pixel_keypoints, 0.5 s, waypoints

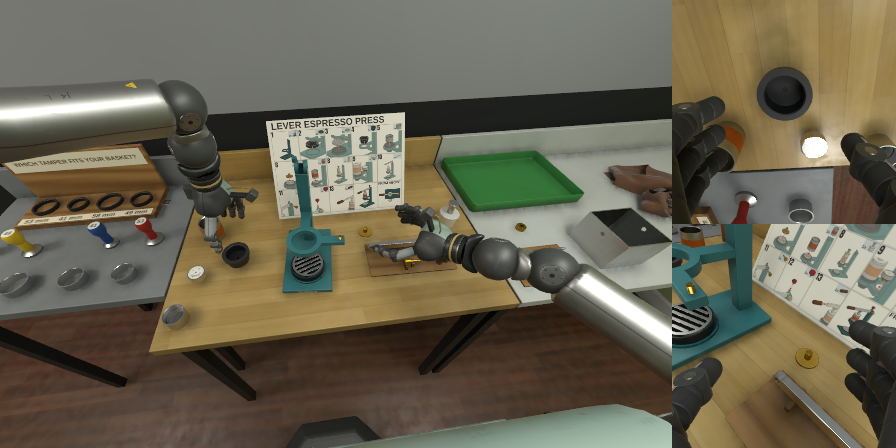R 137 18 654, -66 -19 73, 60 -71 36, 97, tips 0 -58 145, 23 56 147, 0 56 147, -23 57 147. L -270 11 650, -7 64 76, -5 76 -65, 90, tips 0 54 145, 23 -52 147, 0 -53 147, -23 -53 147. Base. Camera 642, 0 -67 -74

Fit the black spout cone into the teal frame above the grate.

R599527498541538497566483500t500500500i500500500m500500500r500500500 L374467565382545551398493555t500500500i500500500m500500500r500500500 B500500500
